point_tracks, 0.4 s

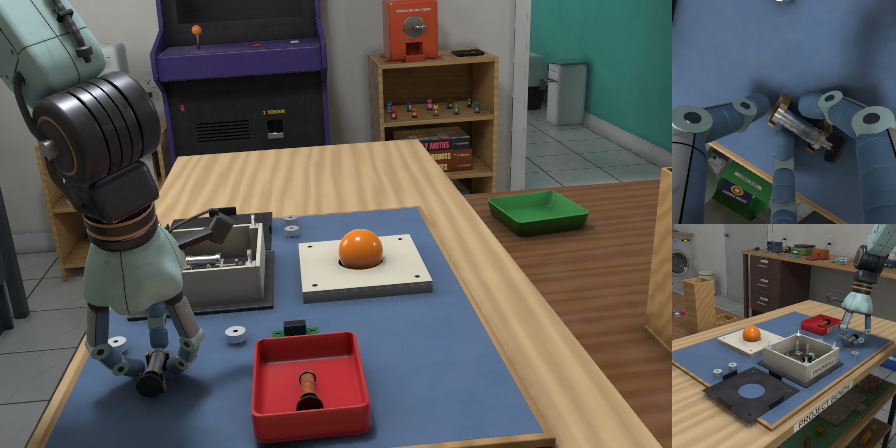R -179 129 706, 4 82 57, 9 57 -82, 27, tips 0 -22 147, 19 11 147, -19 10 146. Base. Camera 388, -6 -94 -35
0: (130.6, 257.8, 0.637)
1: (157.6, 336.5, 0.725)
2: (152.2, 370.4, 0.687)
3: (0.000, -0.022, 0.147)
4: (0.019, 0.011, 0.147)
5: (-0.019, 0.010, 0.146)
base: (0.000, 0.000, 0.000)

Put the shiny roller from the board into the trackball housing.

0: (130.7, 257.7, 0.637)
1: (156.9, 341.4, 0.719)
2: (153.2, 364.9, 0.692)
3: (0.000, -0.013, 0.147)
4: (0.011, 0.007, 0.147)
5: (-0.012, 0.007, 0.146)
